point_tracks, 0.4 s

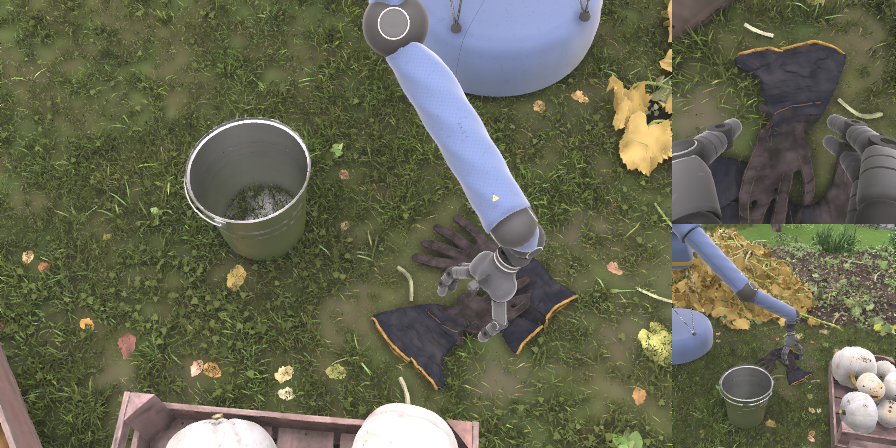R 288 191 1710, -32 62 72, -53 -74 40, 112, tips 0 -68 177, 15 66 178, -15 66 178. Camera 1680, -6 -48 -87
0: (490.5, 278.7, 1.624)
1: (483.6, 333.2, 1.684)
2: (447.7, 286.3, 1.736)
3: (0.000, -0.068, 0.177)
4: (0.015, 0.066, 0.178)
5: (-0.015, 0.066, 0.178)

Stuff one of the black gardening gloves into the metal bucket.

0: (484.9, 284.3, 1.656)
1: (478.0, 337.8, 1.716)
2: (442.9, 291.5, 1.769)
3: (0.000, -0.068, 0.176)
